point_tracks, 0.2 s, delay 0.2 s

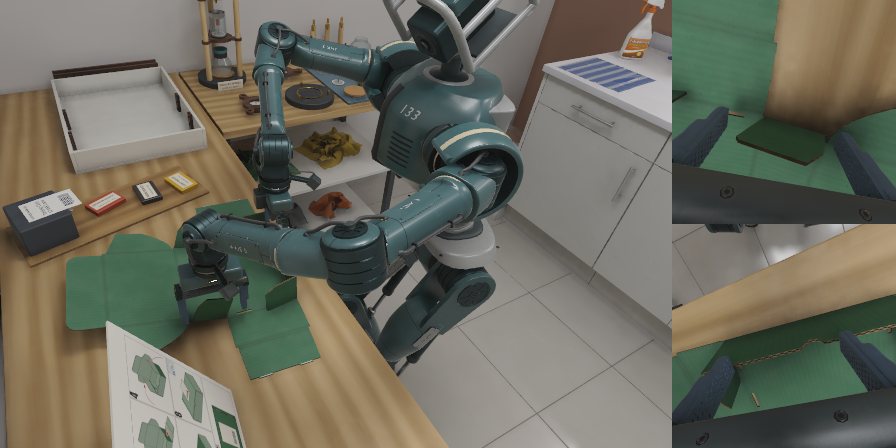R -139 13 1079, -8 77 64, 35 62 -71, 104. L -242 171 941, -8 77 64, -92 19 -34, 104. Base. Camera 1614, 7 -77 -64
0: (274.2, 185.7, 1.003)
1: (267.8, 212.2, 1.123)
2: (281.6, 246.0, 1.036)
10: (208.7, 265.7, 0.864)
11: (182.0, 316.1, 0.919)
12: (244.7, 300.6, 0.962)
base: (0.000, 0.000, 0.000)

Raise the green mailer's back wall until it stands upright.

0: (273.7, 192.8, 1.014)
1: (267.4, 216.3, 1.136)
2: (280.6, 251.7, 1.051)
10: (213.7, 262.0, 0.863)
11: (188.4, 312.9, 0.919)
12: (250.7, 296.5, 0.960)
